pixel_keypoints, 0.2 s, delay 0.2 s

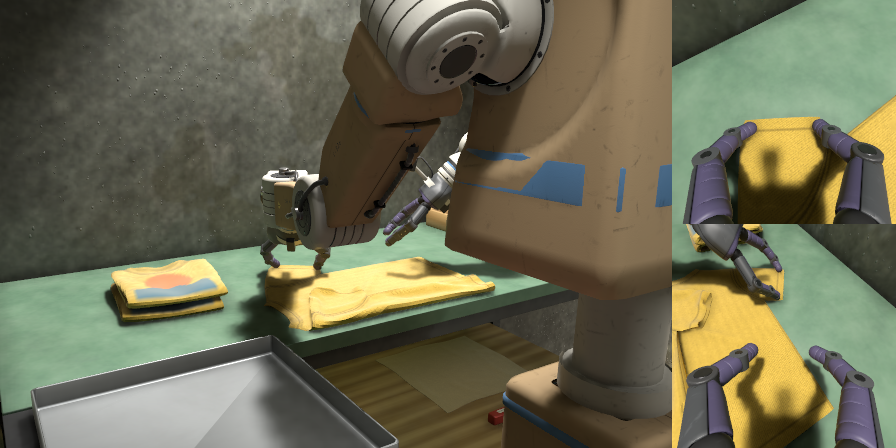R 108 20 1192, -71 67 19, 3 -24 97, 59, tips 0 -39 146, 0 37 147. L -78 77 1189, 0 56 83, 100 4 -3, 65, tips 0 41 146, 0 -40 146. Base. Camera 1175, 1 -97 -24

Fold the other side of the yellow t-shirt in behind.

R598451500555523497552505502t500500500i500500500 L456505499482558499436556499i500500500
